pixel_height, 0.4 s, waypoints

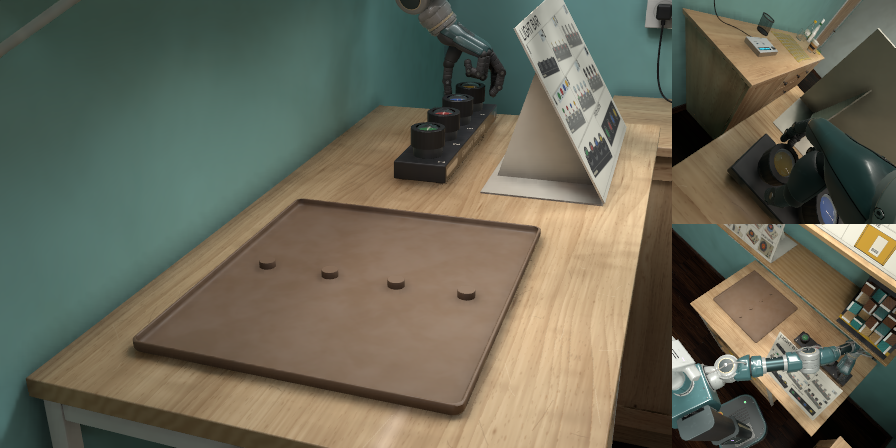R 255 418 1651, 1 100 -1, 99 -1 -12, 72, tips 14 3 125, 24 90 126, 7 90 125, -10 40 64, -22 40 57. Base. Camera 494, -1 39 92, 100 3 0

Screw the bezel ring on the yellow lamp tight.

R471087078500437501501t499501500i500500500m500501500r500500502l500500503 B500500500
